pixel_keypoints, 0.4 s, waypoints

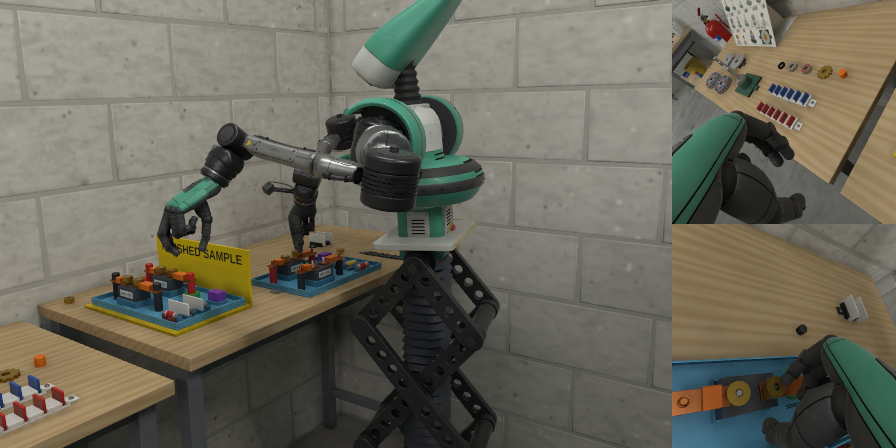R -105 61 1744, 5 99 11, -25 -9 96, 24, tips 15 21 124, 14 76 126, 6 44 74, -10 40 66, -21 39 60. L -284 43 1212, 3 98 20, 92 -11 37, 36, tips 15 -21 125, 23 -72 126, 7 -72 126, -10 -40 66, -22 -39 59. Base. Camera 502, -3 -98 -20

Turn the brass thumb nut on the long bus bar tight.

R457466499469529511457530495t500500500i501496499m500500500r500500500l500500500 L349439501369528501337534500t500500500i500500500m500500500r500500499l500500500 B500500500
